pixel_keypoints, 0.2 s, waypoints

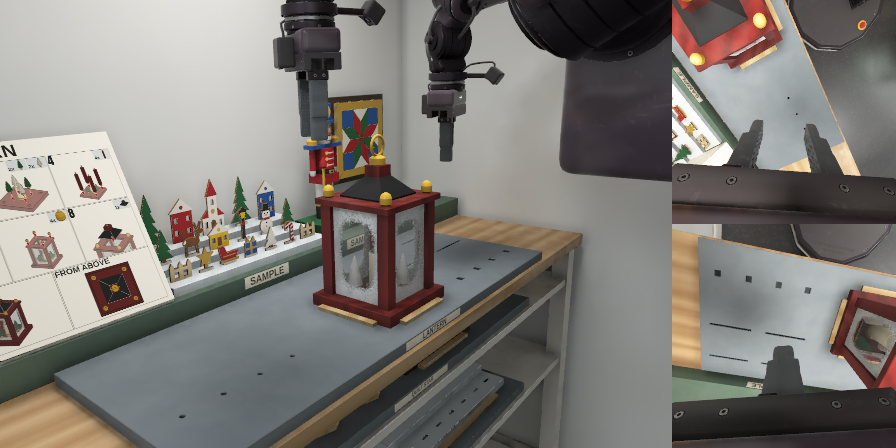R 209 -131 1056, 3 97 25, -42 24 -87, 0. L -29 -123 722, 3 97 26, 29 24 -93, 44. Base. Camera 391, -3 -97 -26

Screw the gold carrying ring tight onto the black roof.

R610299500610395500607397500 L470214492479363491467357492 B500500500
